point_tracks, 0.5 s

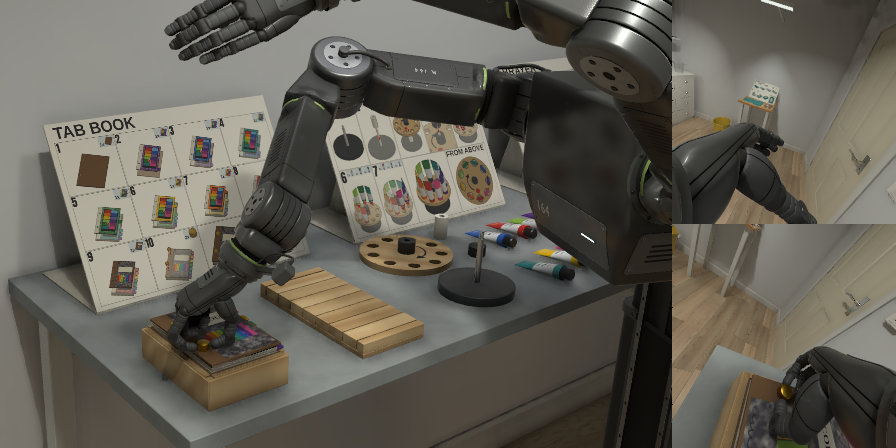R -172 165 1213, -4 93 36, -96 7 -27, 8, tips 13 24 90, 16 54 91, 5 36 59, -8 33 53, -18 33 48. L -141 -206 976, -81 35 47, 38 -31 87, 81, tips 13 10 103, 18 -89 104, 3 -90 105, -11 -90 102, -24 -88 86. Base. Camera 643, 4 -94 -35
0: (201.3, 265.2, 1.170)
1: (213.6, 349.0, 1.217)
2: (191.9, 351.2, 1.209)
3: (0.013, 0.024, 0.090)
4: (0.016, 0.054, 0.091)
5: (0.005, 0.036, 0.059)
6: (-0.008, 0.033, 0.053)
7: (-0.018, 0.033, 0.048)
10: (290.4, -29.0, 0.920)
11: (223.4, 20.3, 1.020)
12: (174.8, 32.3, 0.933)
13: (0.013, 0.010, 0.103)
14: (0.018, -0.089, 0.104)
15: (0.003, -0.090, 0.105)
16: (-0.011, -0.090, 0.102)
17: (-0.024, -0.088, 0.086)
base: (0.000, 0.000, 0.000)

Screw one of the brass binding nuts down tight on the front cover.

0: (199.7, 264.6, 1.171)
1: (207.2, 346.7, 1.221)
2: (193.8, 353.1, 1.203)
3: (0.015, 0.028, 0.091)
4: (0.015, 0.050, 0.092)
5: (0.005, 0.036, 0.062)
6: (-0.008, 0.033, 0.056)
7: (-0.017, 0.033, 0.050)
10: (290.0, -29.1, 0.920)
11: (223.0, 20.3, 1.021)
12: (174.4, 32.2, 0.933)
